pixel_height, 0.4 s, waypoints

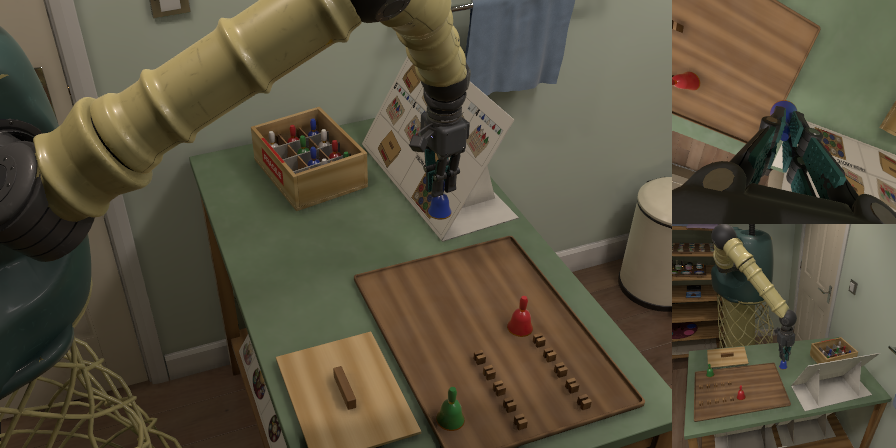R 167 930 1287, 0 100 -1, -46 1 89, 9. Base. Camera 1125, -2 62 78, 100 4 0

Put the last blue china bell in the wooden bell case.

R382154196500500500499 B500500500
